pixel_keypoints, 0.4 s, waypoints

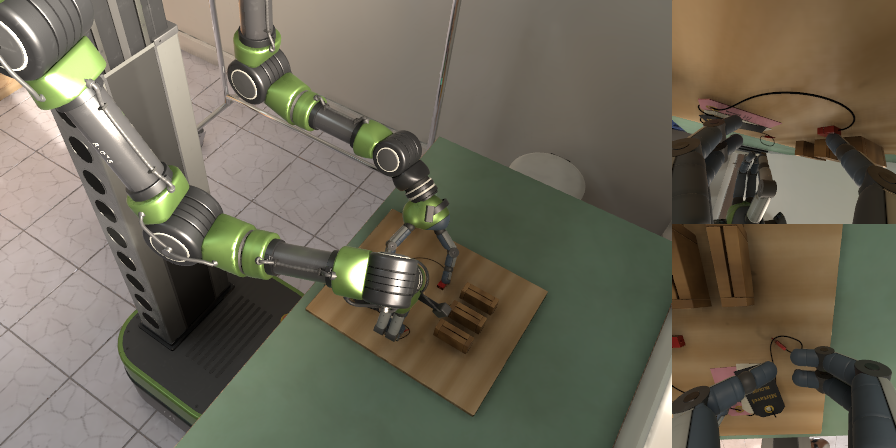R 114 176 1149, -2 63 78, -53 65 -54, 13, tips 0 -15 129, 12 15 131, -12 15 131. L 159 95 1230, -13 99 5, 99 13 3, 91, tips 0 55 145, 12 -53 147, -12 -53 147. Base. Camera 1865, 1 -63 -78

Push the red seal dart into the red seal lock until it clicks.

R567599516565642516555665513t500499500i500500500m500500500 L589481502607577503553567502t500500500i500500500m500500500 B500500500
